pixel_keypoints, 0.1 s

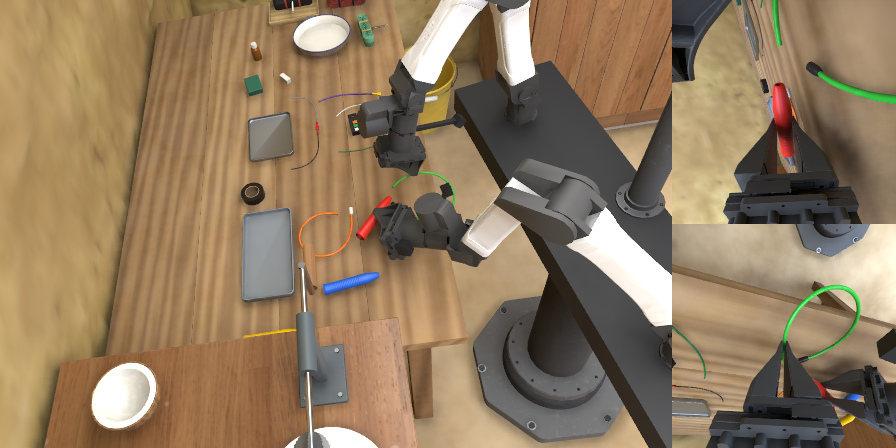R 179 -120 1329, -2 64 77, 24 75 -62, 3. L 96 -21 1277, -79 -6 61, 43 66 62, 21. Camera 1088, -14 -56 -81

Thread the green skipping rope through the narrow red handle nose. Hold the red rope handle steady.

R584361498577417497579424500 L591489500545492498540477502
